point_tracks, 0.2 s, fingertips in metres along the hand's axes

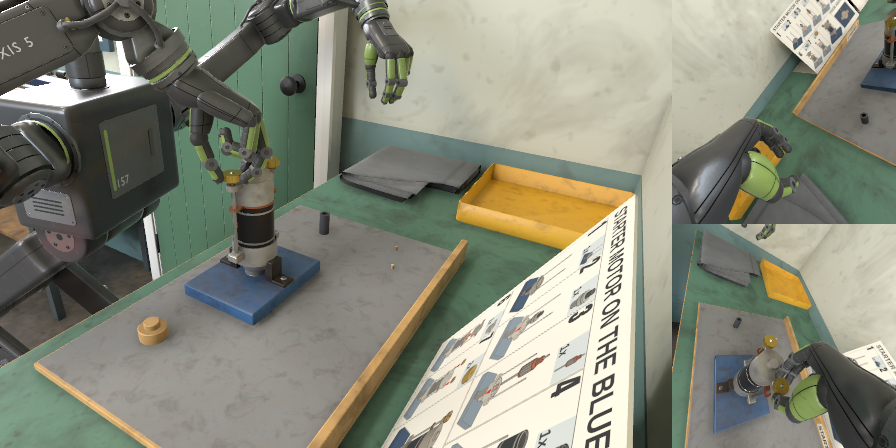R -137 -66 600, -5 89 45, 93 -12 34, 17, tips 15 33 124, 24 64 125, 6 64 125, -9 40 61, -21 40 55. L 90 -260 928, -5 89 46, -56 -41 72, 33, tips 15 -23 125, 24 -70 125, 6 -71 125, -10 -40 66, -22 -39 59. Base. Camera 427, 5 -89 -46
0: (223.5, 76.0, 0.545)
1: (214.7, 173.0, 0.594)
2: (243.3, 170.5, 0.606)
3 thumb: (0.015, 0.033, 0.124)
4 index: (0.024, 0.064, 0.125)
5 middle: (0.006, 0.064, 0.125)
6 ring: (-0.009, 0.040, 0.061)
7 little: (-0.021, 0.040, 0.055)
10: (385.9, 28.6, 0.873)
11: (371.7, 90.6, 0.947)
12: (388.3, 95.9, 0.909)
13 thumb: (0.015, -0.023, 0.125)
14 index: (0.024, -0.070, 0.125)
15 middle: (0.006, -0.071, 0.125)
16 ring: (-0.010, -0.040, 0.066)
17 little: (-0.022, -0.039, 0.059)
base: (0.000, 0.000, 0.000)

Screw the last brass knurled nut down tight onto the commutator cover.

0: (224.4, 75.2, 0.546)
1: (221.5, 170.4, 0.600)
2: (238.3, 171.5, 0.600)
3 thumb: (0.017, 0.046, 0.119)
4 index: (0.022, 0.056, 0.123)
5 middle: (0.006, 0.056, 0.122)
6 ring: (-0.010, 0.040, 0.058)
7 little: (-0.021, 0.040, 0.054)
10: (386.0, 28.7, 0.873)
11: (371.8, 90.7, 0.947)
12: (388.3, 96.0, 0.910)
15 middle: (0.006, -0.071, 0.126)
16 ring: (-0.010, -0.041, 0.065)
17 little: (-0.021, -0.039, 0.059)
